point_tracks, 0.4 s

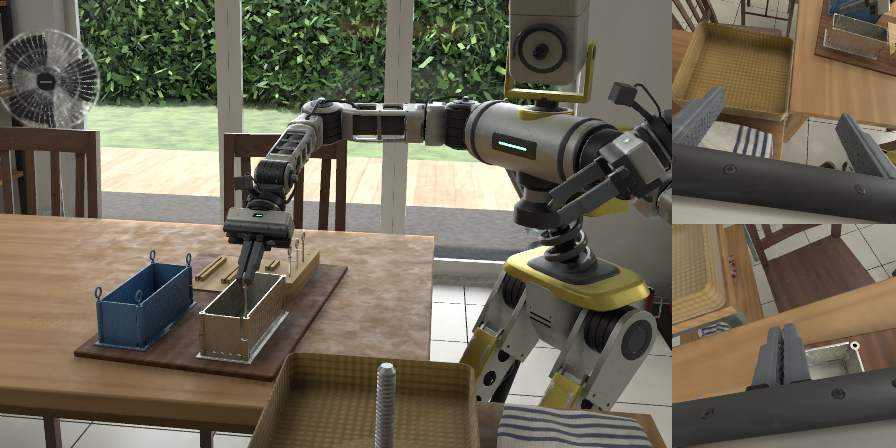R -151 86 1330, -19 82 -54, -97 -8 22, 3. L 300 -28 1045, -79 55 28, 17 -24 96, 110. Base. Camera 635, 1 -96 -29
0: (261.6, 216.0, 1.394)
1: (251.2, 275.4, 1.327)
2: (237.9, 274.1, 1.332)
10: (646.0, 149.2, 1.012)
11: (559.2, 191.9, 1.107)
12: (569.4, 213.0, 0.983)
base: (0.000, 0.000, 0.000)

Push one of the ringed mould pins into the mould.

0: (260.7, 221.9, 1.397)
1: (249.3, 281.3, 1.330)
2: (238.0, 280.2, 1.334)
